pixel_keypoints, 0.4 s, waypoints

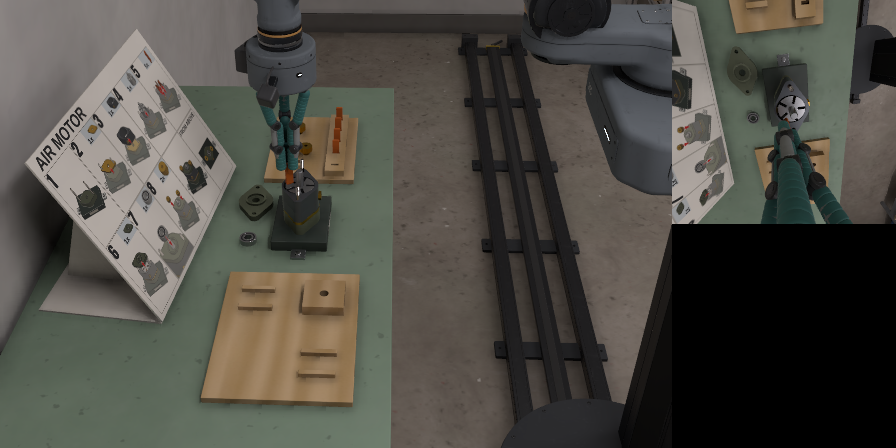R -76 -99 1386, 1 81 59, 84 -33 43, 5. Base. Camera 874, -2 -80 -60

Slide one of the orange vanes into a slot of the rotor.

R448304502445409503456403501 B500501500
